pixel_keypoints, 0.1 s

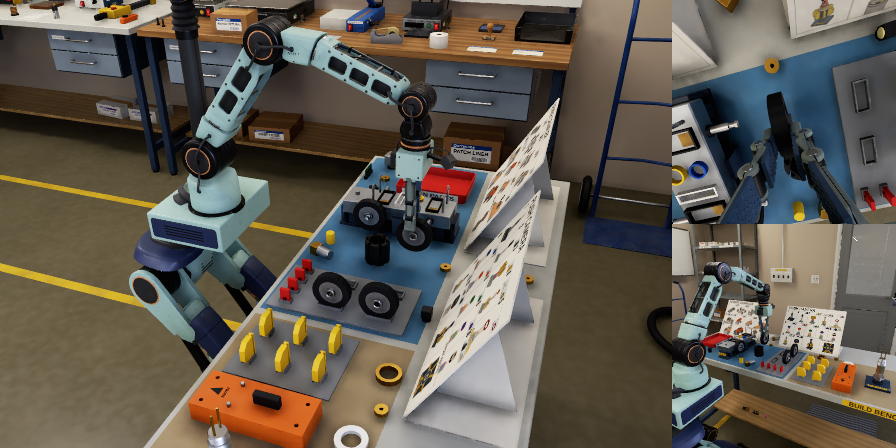R 173 -11 1421, 2 86 51, -36 49 -79, 18. Base. Camera 848, -3 -86 -51

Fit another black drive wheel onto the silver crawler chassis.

R583415523582481517579486528 B500500500
